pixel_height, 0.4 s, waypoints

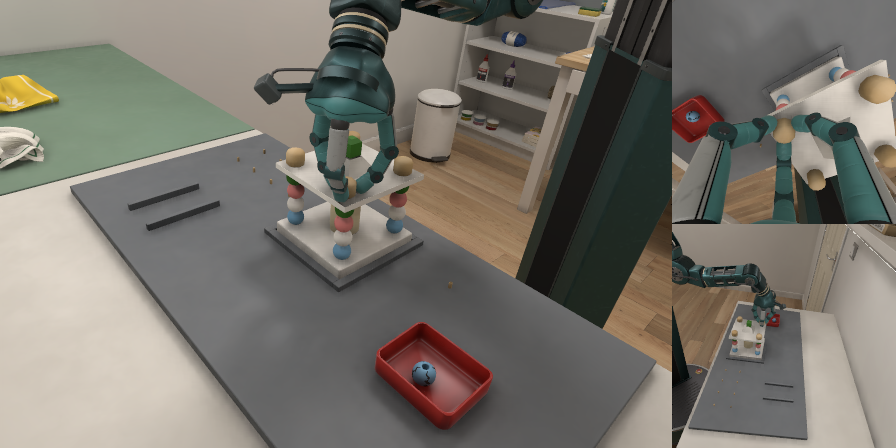R 26 278 504, 1 100 1, 30 -1 95, 20, tips 0 -18 152, 16 9 152, -16 9 151. Base. Camera 429, 3 56 83, 100 -5 0

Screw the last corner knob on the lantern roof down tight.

R345181152499511501504t500498500i502502500m499501500 B500500500
